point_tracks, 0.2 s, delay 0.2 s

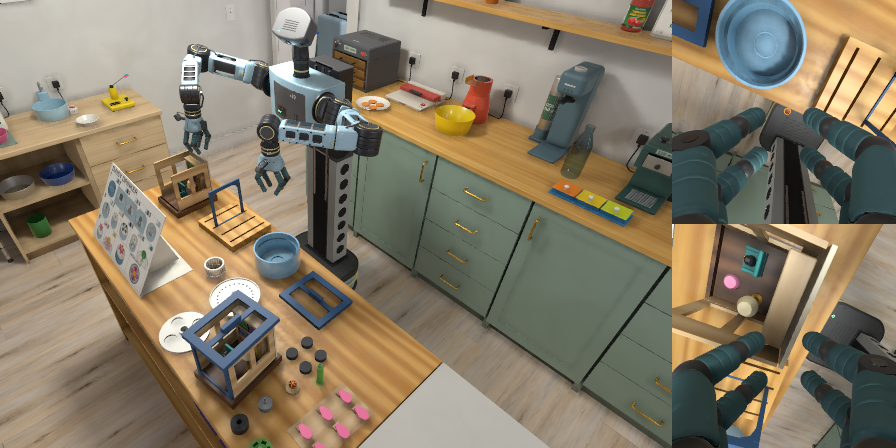R -550 -305 1690, -6 79 60, 38 -54 75, 28, tips 19 -22 131, 19 22 131, -19 22 131, -19 -22 131. L -214 -124 1435, -4 77 63, -93 -26 26, 28, tips 19 22 131, 19 -22 131, -19 -22 131, -19 22 131. Base. Camera 1100, 4 -77 -63
0: (193.1, 118.5, 1.618)
1: (193.6, 149.3, 1.672)
2: (201.2, 144.4, 1.709)
3: (0.019, -0.022, 0.131)
4: (0.019, 0.022, 0.131)
5: (-0.019, 0.022, 0.131)
6: (-0.019, -0.022, 0.131)
10: (270.0, 155.5, 1.360)
11: (265.7, 184.7, 1.442)
12: (278.3, 188.1, 1.429)
13: (0.019, 0.022, 0.131)
14: (0.019, -0.022, 0.131)
15: (-0.019, -0.022, 0.131)
16: (-0.019, 0.022, 0.131)
base: (0.000, 0.000, 0.000)

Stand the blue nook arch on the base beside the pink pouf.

0: (197.9, 124.8, 1.569)
1: (201.2, 156.7, 1.623)
2: (204.5, 150.7, 1.661)
3: (0.019, -0.023, 0.131)
4: (0.019, 0.023, 0.131)
10: (270.2, 155.7, 1.359)
11: (265.8, 184.8, 1.441)
12: (278.5, 188.3, 1.429)
16: (-0.019, 0.023, 0.131)
